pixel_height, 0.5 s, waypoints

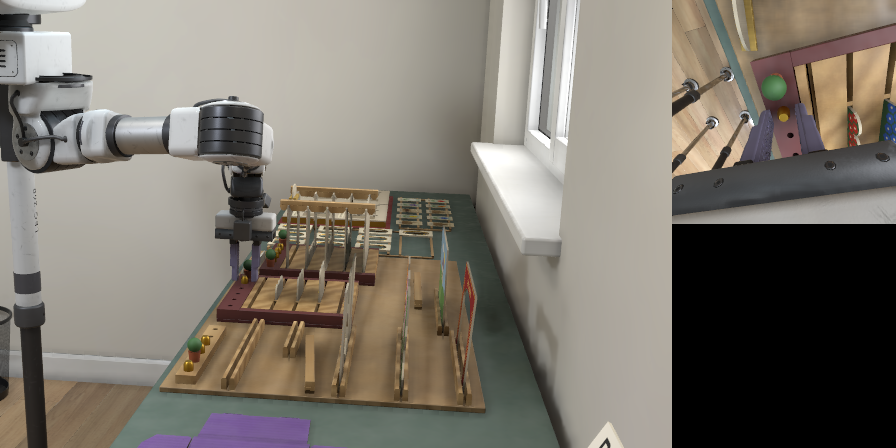R -161 475 1668, -1 100 0, 100 1 -8, 27. Base. Camera 526, 1 22 98, 100 -3 0

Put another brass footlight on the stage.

R236271077 B500500500
